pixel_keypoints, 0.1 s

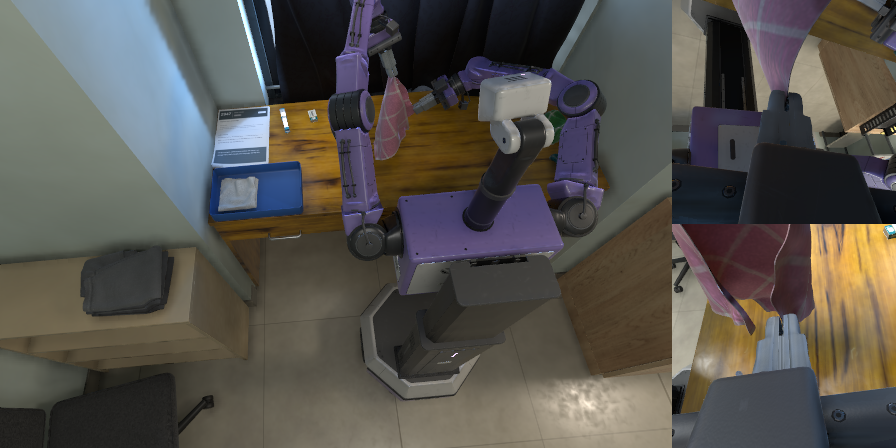R 269 -383 1278, -83 42 37, -21 -85 49, 2. L 156 -429 1083, 40 68 62, 89 -44 -9, 2. Base. Camera 1179, -4 -47 -88

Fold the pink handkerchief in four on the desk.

R616291485585327497584323493 L538213507553274509548277510 B500500500
